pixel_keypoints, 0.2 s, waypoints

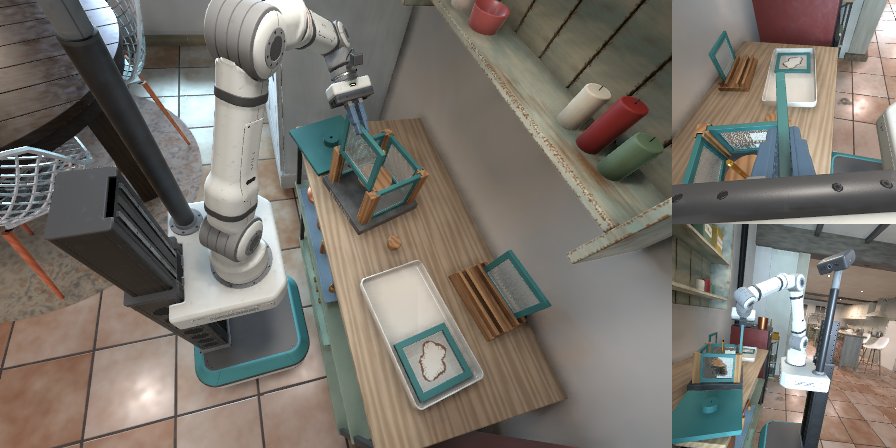R 68 -248 794, 34 92 18, -86 38 -35, 11. Base. Camera 880, 13 -50 -86

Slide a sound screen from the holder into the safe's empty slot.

R510292507528358504521362509
